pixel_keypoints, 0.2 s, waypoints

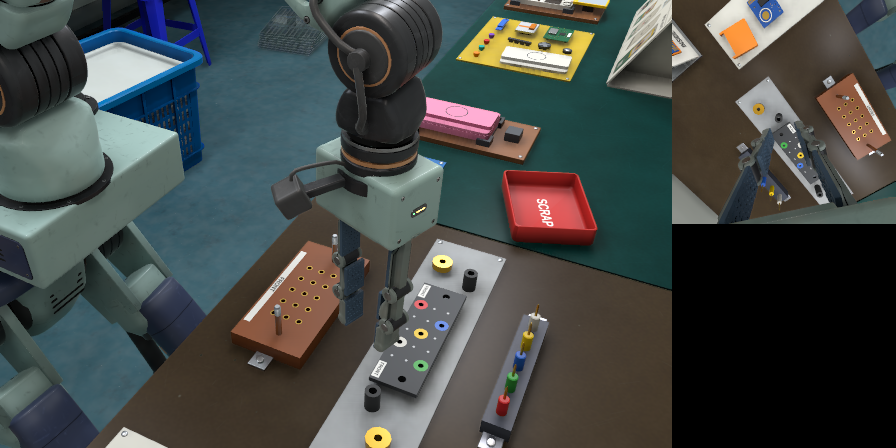R 32 90 685, -2 80 60, -68 -45 58, 37. Camera 613, 0 -80 -60

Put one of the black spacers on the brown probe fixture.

R541519515556678519514643507
